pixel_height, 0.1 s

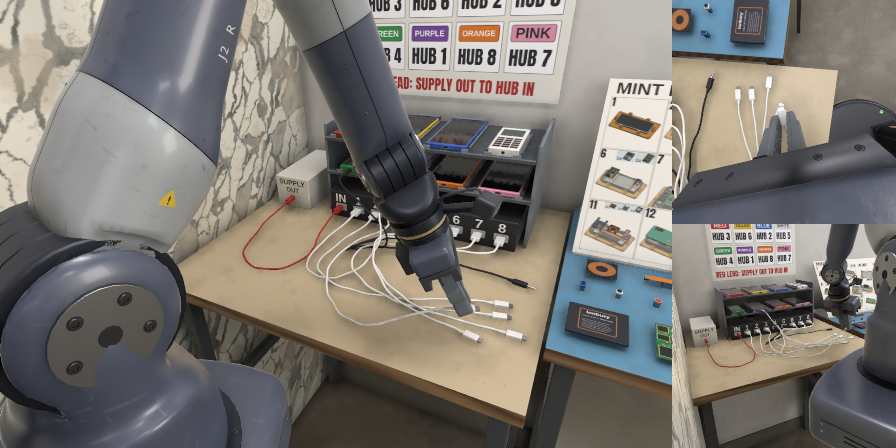R 143 394 470, 42 91 -6, -12 -1 -99, 11. Base. Camera 471, -3 49 87, 100 7 0

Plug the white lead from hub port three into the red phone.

R438271094499483501490 B500500500
